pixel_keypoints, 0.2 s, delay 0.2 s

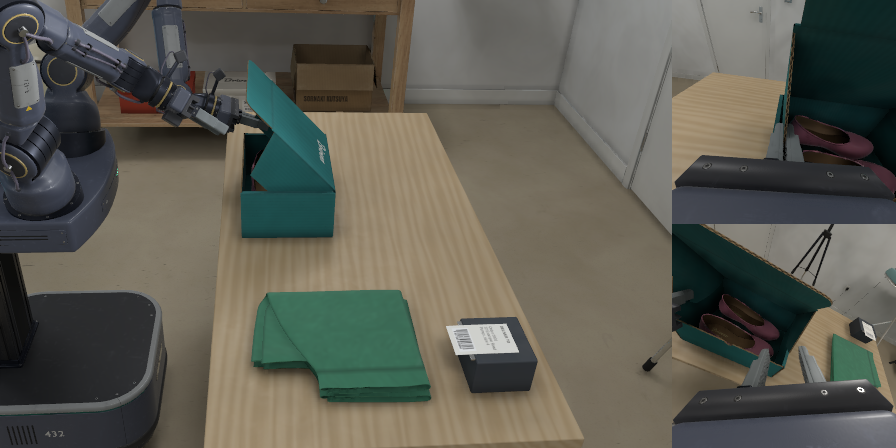R -252 -206 1538, 79 47 40, 41 9 -91, 41. L -182 -251 1805, 92 26 29, 12 52 -85, 2. Base. Camera 926, 5 -84 -54

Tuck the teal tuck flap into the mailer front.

R335257487376314490389300489 L383329500428353503427350499 B500500500
